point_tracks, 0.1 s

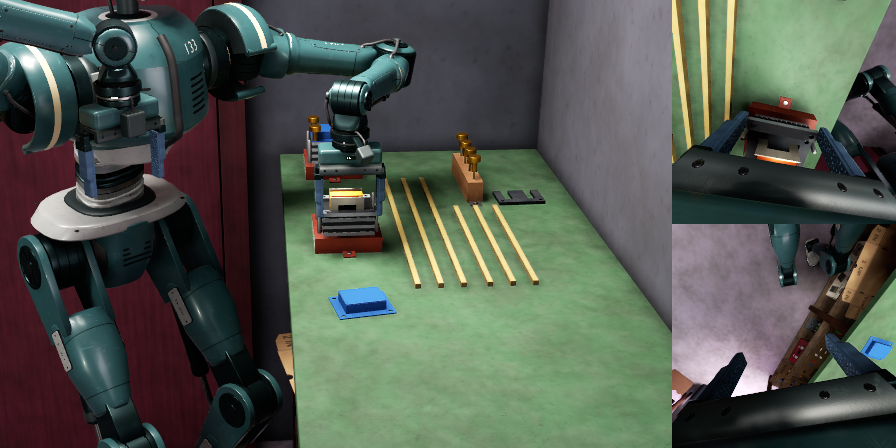R -320 -69 1616, 0 92 39, 72 -27 64, 110. L 25 -28 1933, 0 92 40, -100 3 -6, 95. Base. Camera 1623, 0 -92 -39
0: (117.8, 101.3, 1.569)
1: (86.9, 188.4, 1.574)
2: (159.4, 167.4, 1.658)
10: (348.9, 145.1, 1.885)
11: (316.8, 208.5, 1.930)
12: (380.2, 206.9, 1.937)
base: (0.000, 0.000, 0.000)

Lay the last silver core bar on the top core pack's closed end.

0: (117.9, 101.1, 1.569)
1: (87.0, 188.2, 1.575)
2: (159.5, 167.1, 1.658)
10: (349.0, 145.5, 1.887)
11: (320.1, 207.5, 1.937)
12: (376.4, 206.1, 1.943)
